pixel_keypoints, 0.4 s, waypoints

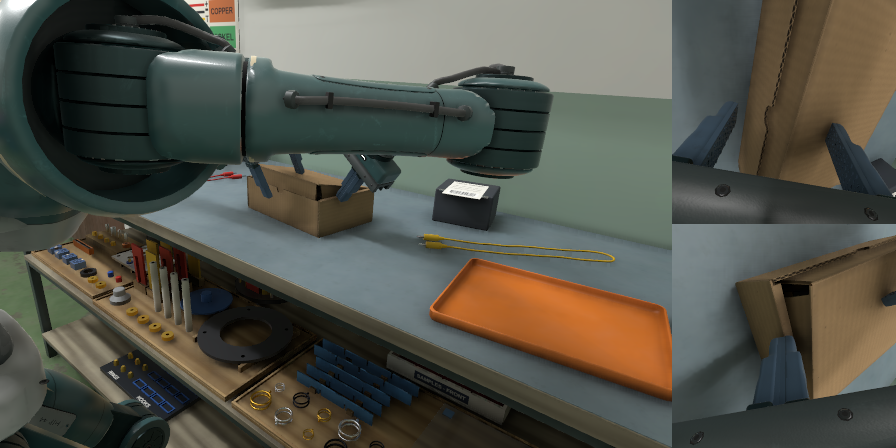R 16 -57 818, -45 60 67, -54 -77 33, 0. L -107 -90 864, 26 77 59, 67 -58 47, 80. Base. Camera 307, 4 -94 -34

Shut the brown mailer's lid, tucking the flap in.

R538394504511467501503452504 L427364510461431503426462500 B500500500
